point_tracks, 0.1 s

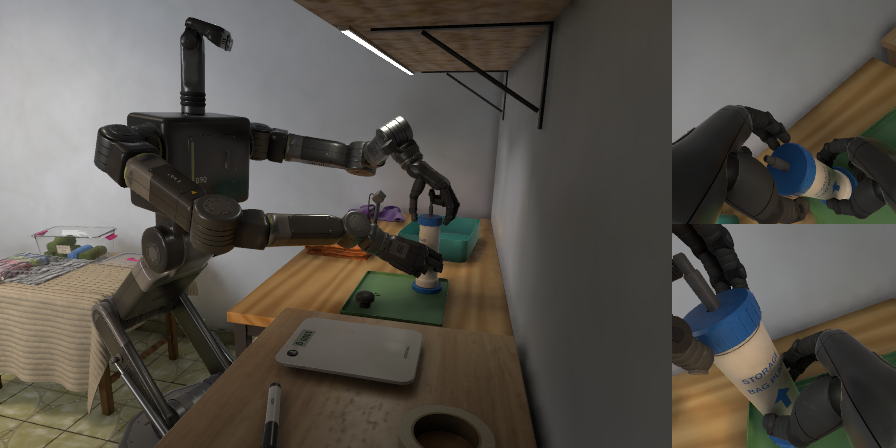R 224 95 1137, 54 40 74, 75 16 -64, 41, tips 14 17 124, 24 73 125, 6 73 125, -10 43 56, -22 42 51. L 230 -15 1119, -1 98 22, -92 -10 39, 62, tips 15 -8 124, 24 -85 125, 6 -85 125, -10 -40 66, -21 -39 59. Base. Camera 437, 1 -97 -24
0: (405.3, 243.8, 1.048)
1: (415.4, 259.1, 1.156)
2: (437.2, 264.4, 1.118)
3: (0.014, 0.017, 0.124)
4: (0.024, 0.073, 0.125)
5: (0.006, 0.073, 0.125)
6: (-0.010, 0.043, 0.056)
7: (-0.022, 0.042, 0.051)
10: (432.8, 167.0, 1.093)
11: (413.1, 215.1, 1.135)
12: (447.0, 218.3, 1.103)
13: (0.015, -0.008, 0.124)
14: (0.024, -0.085, 0.125)
15: (0.006, -0.085, 0.125)
16: (-0.010, -0.040, 0.066)
17: (-0.021, -0.039, 0.059)
base: (0.000, 0.000, 0.000)

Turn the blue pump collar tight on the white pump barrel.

0: (405.2, 244.0, 1.048)
1: (418.0, 259.9, 1.152)
2: (434.5, 263.9, 1.122)
3: (0.016, 0.050, 0.115)
4: (0.021, 0.056, 0.120)
5: (0.005, 0.058, 0.121)
7: (-0.021, 0.041, 0.052)
10: (432.8, 167.0, 1.091)
11: (415.5, 217.0, 1.113)
12: (444.6, 216.3, 1.123)
13: (0.015, -0.013, 0.124)
14: (0.024, -0.081, 0.125)
15: (0.006, -0.080, 0.125)
16: (-0.010, -0.040, 0.067)
